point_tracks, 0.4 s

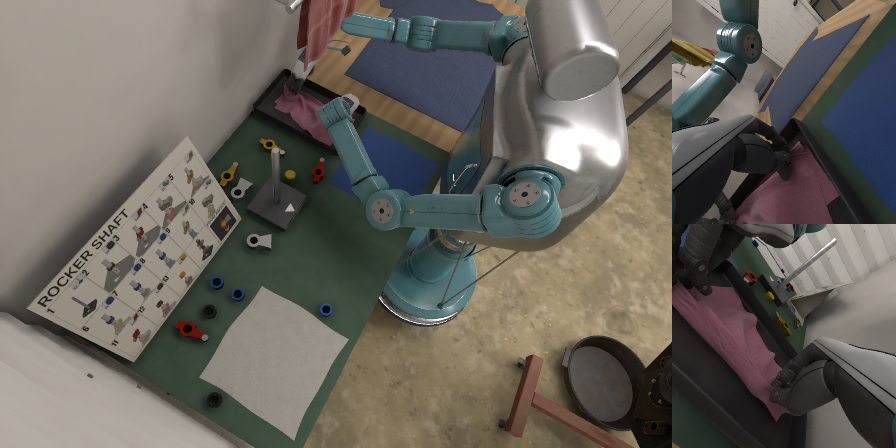R -125 -414 1267, -35 41 84, -46 71 -54, 0, tips 16 37 124, 21 51 126, 3 45 125. L 21 -319 1247, -20 18 96, -49 84 -26, 0, tips 16 -58 120, 21 -70 125, 5 -39 121. Base. Camera 1012, 11 -43 -90
0: (305.8, 59.6, 1.166)
1: (296.2, 86.9, 1.272)
2: (292.9, 90.3, 1.262)
3: (0.016, 0.037, 0.124)
4: (0.021, 0.051, 0.126)
5: (0.003, 0.045, 0.125)
10: (351.4, 99.4, 1.131)
11: (340.2, 120.3, 1.244)
12: (343.4, 115.2, 1.249)
13: (0.016, -0.058, 0.120)
14: (0.021, -0.070, 0.125)
15: (0.005, -0.039, 0.121)
base: (0.000, 0.000, 0.000)

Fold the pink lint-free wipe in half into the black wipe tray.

0: (305.6, 61.1, 1.173)
1: (296.7, 87.3, 1.281)
2: (293.4, 91.0, 1.271)
3: (0.019, 0.066, 0.110)
4: (0.019, 0.029, 0.114)
5: (0.006, 0.036, 0.119)
10: (352.2, 100.0, 1.140)
11: (340.6, 120.9, 1.252)
12: (343.9, 115.8, 1.258)
13: (0.018, -0.077, 0.109)
14: (0.020, -0.054, 0.120)
15: (0.005, -0.036, 0.119)
